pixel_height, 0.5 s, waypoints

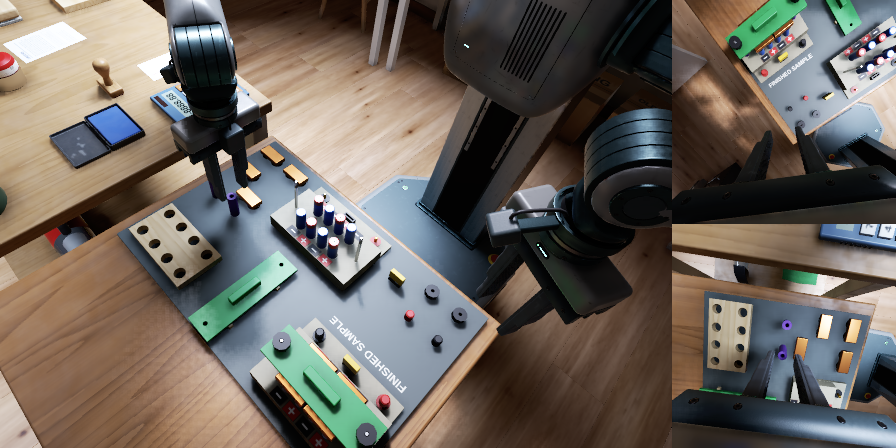R -145 573 473, 0 100 0, 71 0 70, 36. L 246 464 206, 0 100 0, -31 0 95, 42. Camera 662, 7 82 57, 100 -8 0

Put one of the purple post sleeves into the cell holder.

R232198055500500500500 L498306198
